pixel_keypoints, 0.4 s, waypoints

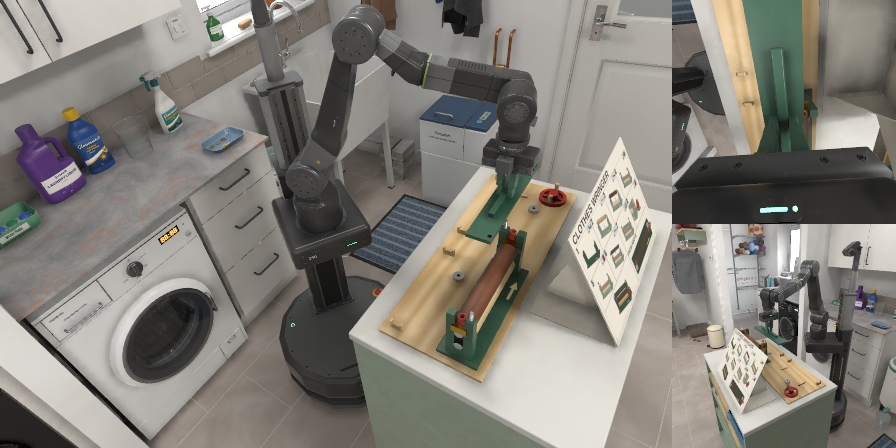R 403 -80 1047, 15 74 66, 80 30 -52, 14. Base. Camera 937, -15 -74 -66

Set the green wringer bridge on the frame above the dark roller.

R661456396652518401661522406
